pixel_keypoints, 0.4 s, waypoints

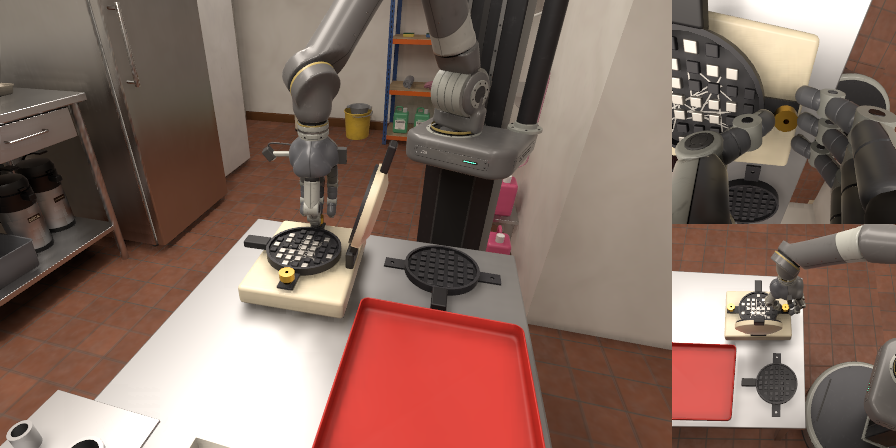R -42 -24 842, 1 84 55, 10 -55 83, 23, tips 0 -22 175, 30 20 177, 0 25 178, -30 20 177. Base. Camera 497, 0 -86 -51

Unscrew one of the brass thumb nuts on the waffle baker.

R481407502484488512477479491t500505499i500499500m500494499r500500500 B501500500
